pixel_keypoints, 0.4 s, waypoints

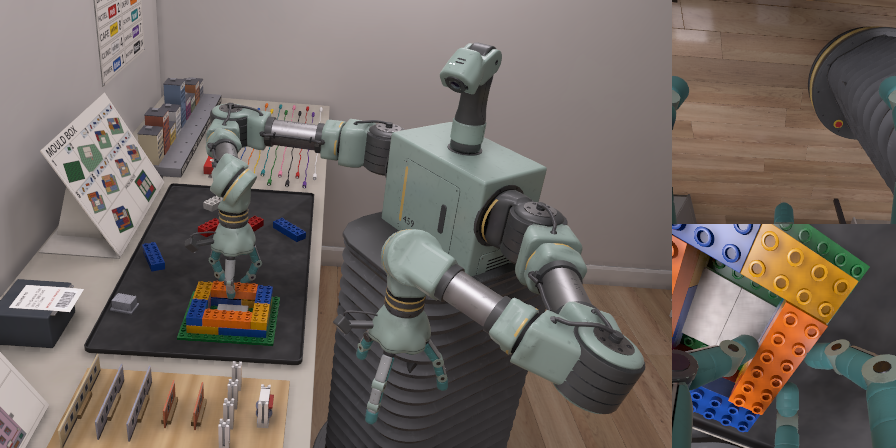R -220 129 1377, -8 89 46, 1 -46 89, 37, tips 0 -30 147, 19 15 145, -20 15 145. L 90 254 1032, -8 87 48, -55 -44 71, 142, tips 0 82 147, 71 -41 147, -71 -41 147. Base. Camera 843, 8 -87 -48

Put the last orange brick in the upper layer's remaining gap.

R397516500394603495399576505t500495500i510503501m491503501 L564645500525690500587783500 B500500500
